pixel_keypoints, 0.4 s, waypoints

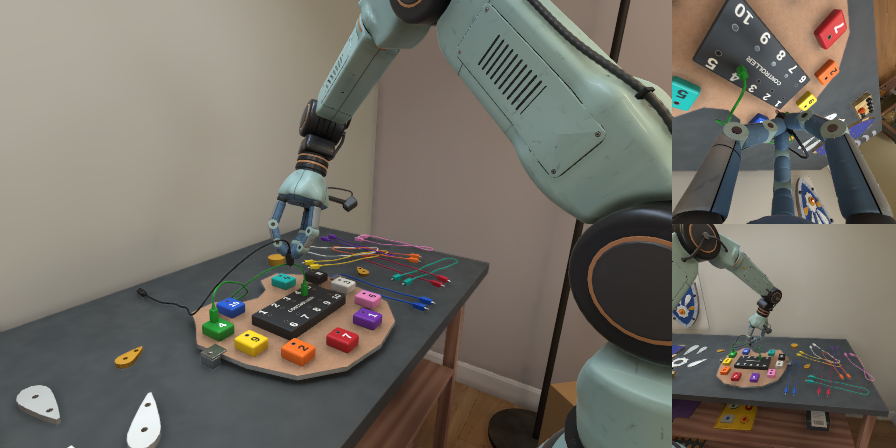R -82 50 708, -23 96 -14, -26 -20 -94, 2, tips 0 -6 143, 11 2 144, -9 2 144. Base. Camera 1143, 3 -96 -27

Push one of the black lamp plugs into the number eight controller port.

R495478538480569522474560497t501516489i464489471m532489474 B500500500
